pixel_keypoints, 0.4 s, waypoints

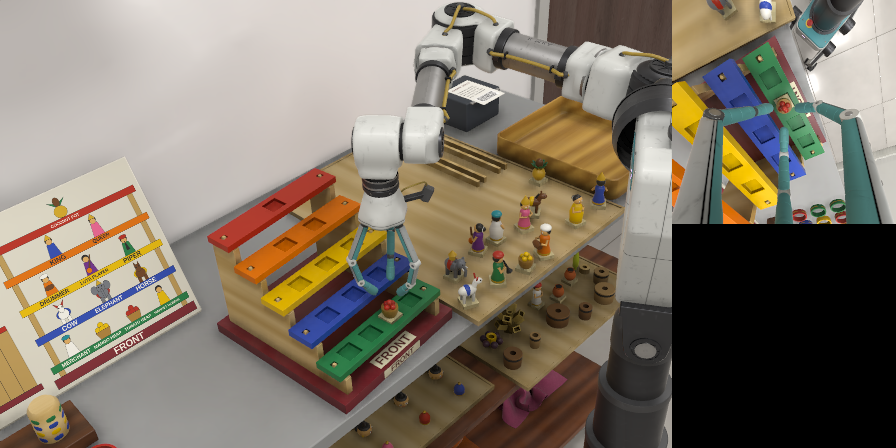R 93 107 1372, 10 82 57, -20 58 -79, 39, tips 0 -26 199, 23 13 199, -23 13 199. Base. Camera 1028, -9 -81 -57

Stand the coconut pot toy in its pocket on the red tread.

R546502497552570495548599498t500501500i499500500m500500500 B500500500
